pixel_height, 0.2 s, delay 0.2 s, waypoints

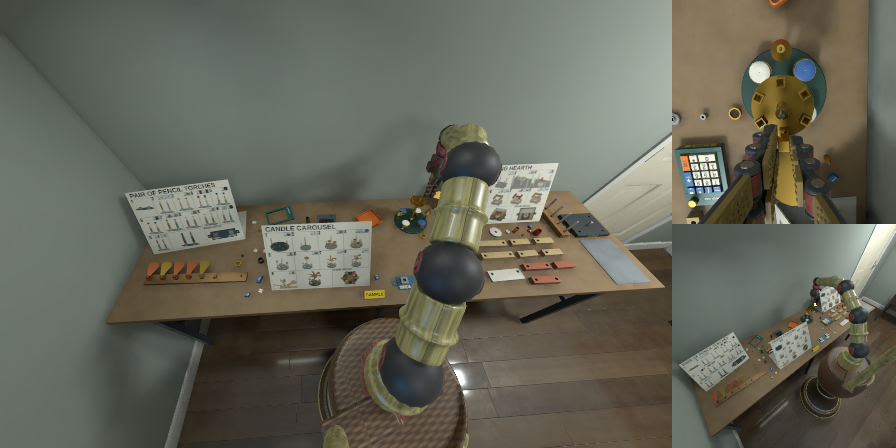R 425 728 742, 2 100 -1, -1 1 100, 11. Base. Camera 938, 0 79 61, 100 0 0

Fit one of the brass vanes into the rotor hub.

R427192208500500501497 B501500500
